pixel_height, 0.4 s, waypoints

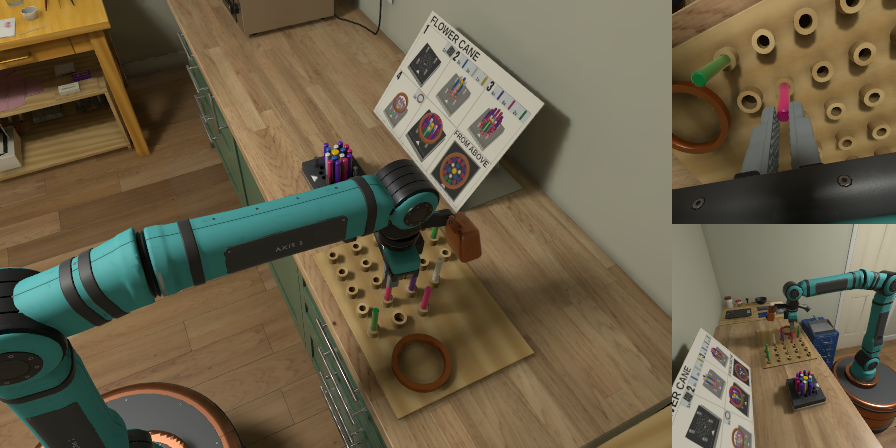R 102 760 504, 0 100 0, -24 0 97, 11. Camera 861, 0 77 64, 100 0 0

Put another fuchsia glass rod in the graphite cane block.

R392244185500500500489
